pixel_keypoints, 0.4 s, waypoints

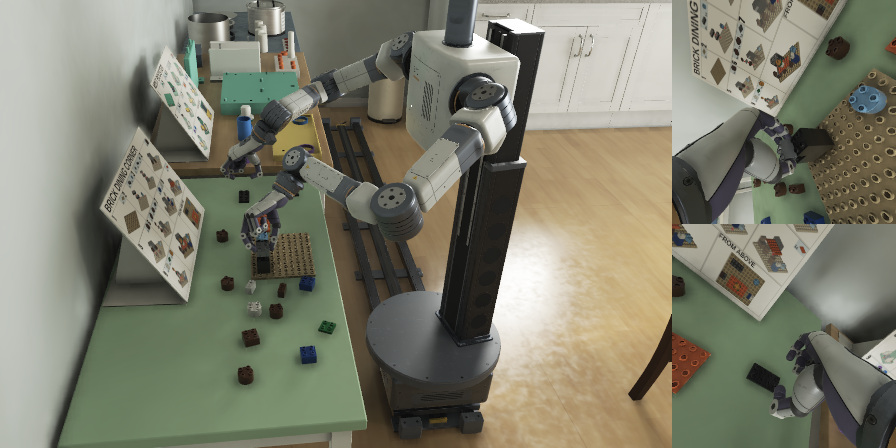R -278 -132 1804, -3 85 53, -99 4 -11, 27, tips 16 18 106, 16 76 108, 6 44 74, -10 41 66, -21 39 59. L -181 54 1484, 5 100 7, 99 -6 16, 26, tips 13 -25 124, 24 -66 125, 6 -67 125, -10 -43 56, -22 -42 51. Base. Camera 918, 3 -84 -53

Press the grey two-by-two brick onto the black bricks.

R404385501416439502397440501t500500500i500500499m500500500r500500499l500500500 L423461501432533500420534502t506476493i498513496m500512495r500500500l501500500 B500500500
